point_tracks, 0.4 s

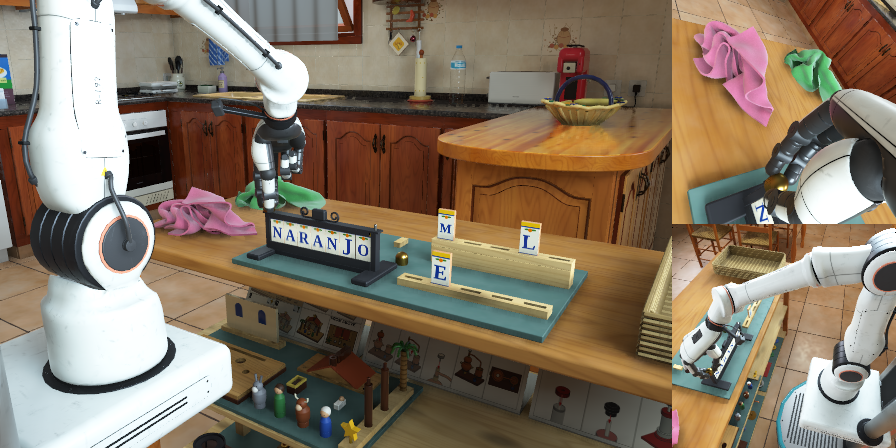R -142 -50 1208, -1 96 29, -17 -28 94, 14, tips 21 48 176, 35 82 178, 8 84 178, -14 60 80, -31 59 72. Camera 425, -1 -96 -29
0: (265.9, 142.3, 1.174)
1: (268.0, 201.3, 1.192)
2: (267.1, 197.4, 1.224)
3: (0.021, 0.048, 0.176)
4: (0.035, 0.082, 0.178)
5: (0.008, 0.084, 0.178)
6: (-0.014, 0.060, 0.080)
7: (-0.031, 0.059, 0.072)

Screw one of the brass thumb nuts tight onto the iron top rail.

0: (265.2, 142.2, 1.172)
1: (266.4, 200.4, 1.198)
2: (269.0, 198.0, 1.217)
3: (0.023, 0.074, 0.167)
4: (0.031, 0.069, 0.173)
5: (0.008, 0.072, 0.172)
6: (-0.015, 0.060, 0.080)
